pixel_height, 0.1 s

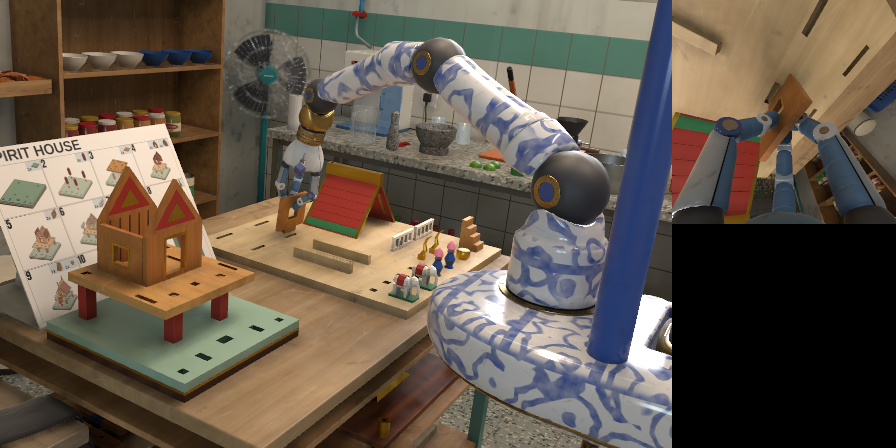R -63 457 1570, -21 97 14, -81 -25 53, 1, tips 0 -14 145, 4 4 146, -5 4 146. Base. Camera 555, 2 30 95, 100 -8 0

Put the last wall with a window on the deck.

R288195114498506501535t500528481i467480466m532481468 B500500500
